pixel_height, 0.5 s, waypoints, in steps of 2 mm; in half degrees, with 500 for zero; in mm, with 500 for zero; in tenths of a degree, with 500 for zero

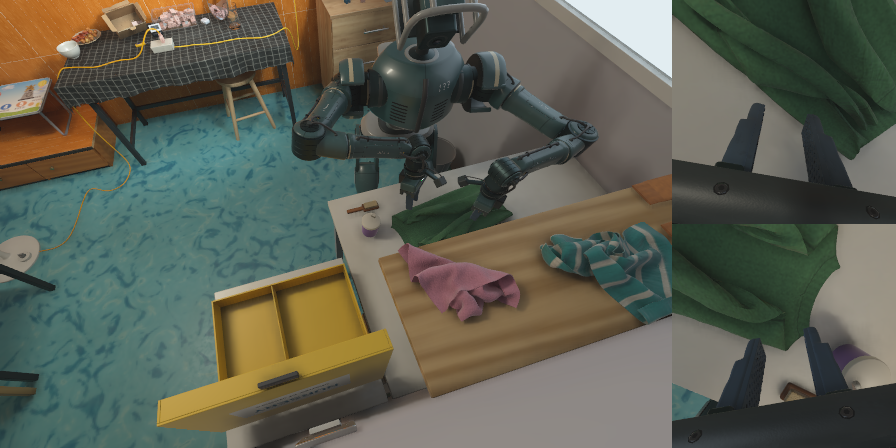R 226 830 562, 9 98 -18, -52 -11 -85, 35. L 430 836 523, 4 100 5, 57 -6 82, 34. Base. Camera 1730, -2 86 50, 100 3 0

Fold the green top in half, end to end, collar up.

R404194446504568487500 L443228443505561513500 B500500500
